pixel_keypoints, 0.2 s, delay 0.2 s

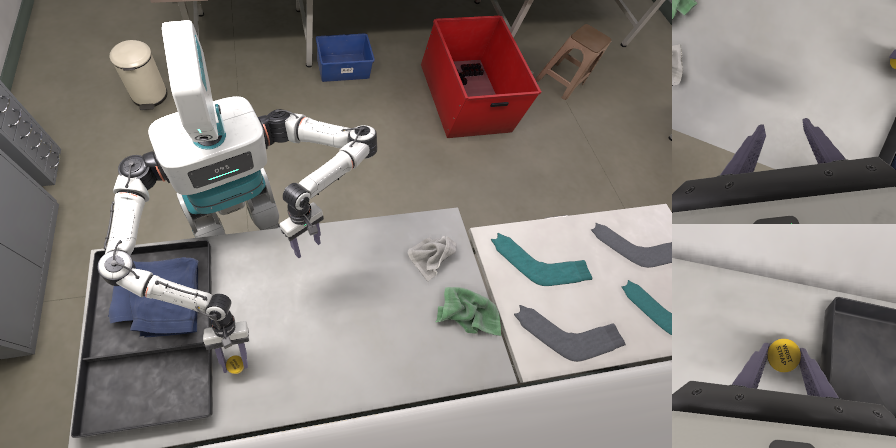R -328 460 1300, 5 85 53, -98 16 -15, 54. L -94 76 1326, 6 59 80, -78 53 -33, 69. Base. Camera 1429, 7 -45 -89

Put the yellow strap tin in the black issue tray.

R382670464400706466380713467 B500500500
